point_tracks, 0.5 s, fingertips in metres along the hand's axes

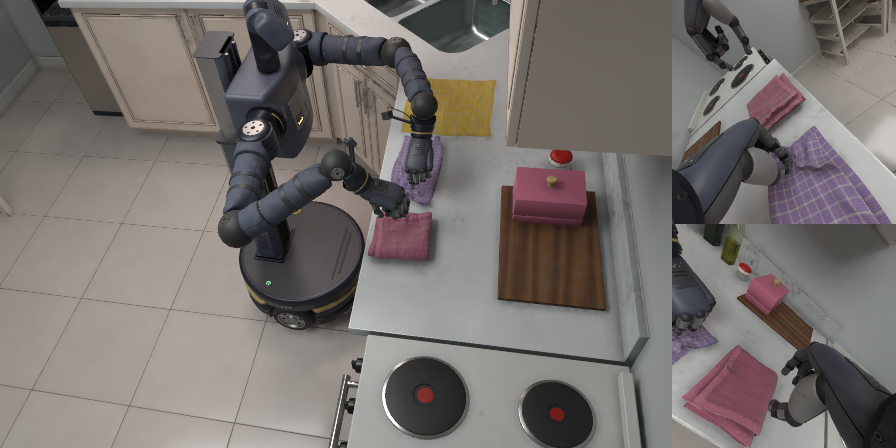R 142 -27 1487, 19 63 75, 97 -3 -22, 26, tips 15 18 124, 15 75 125, 6 44 75, -10 40 66, -22 39 60. L 223 -120 1698, 11 64 76, 23 -76 61, 0, tips 11 -41 124, 18 -48 124, 7 -45 63, -10 -43 56, -22 -41 51. Base. Camera 2196, -11 -63 -77
0: (385.2, 179.8, 1.396)
1: (382.2, 212.7, 1.492)
2: (400.4, 212.1, 1.482)
3 thumb: (0.015, 0.018, 0.124)
4 index: (0.015, 0.075, 0.125)
5 middle: (0.006, 0.044, 0.075)
6 ring: (-0.010, 0.040, 0.066)
7 little: (-0.022, 0.039, 0.060)
10: (412.1, 150.6, 1.607)
11: (413.1, 178.9, 1.704)
12: (412.0, 183.9, 1.692)
13 thumb: (0.011, -0.041, 0.124)
14 index: (0.018, -0.048, 0.124)
15 middle: (0.007, -0.045, 0.063)
16 ring: (-0.010, -0.043, 0.056)
17 little: (-0.022, -0.041, 0.051)
base: (0.000, 0.000, 0.000)

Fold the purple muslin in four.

0: (385.3, 180.0, 1.397)
1: (382.3, 212.8, 1.492)
2: (400.4, 212.2, 1.482)
5 middle: (0.005, 0.044, 0.074)
10: (412.6, 143.3, 1.604)
11: (413.5, 173.2, 1.698)
12: (412.4, 177.9, 1.686)
13 thumb: (0.016, -0.059, 0.117)
14 index: (0.020, -0.034, 0.117)
15 middle: (0.007, -0.045, 0.062)
17 little: (-0.022, -0.042, 0.050)
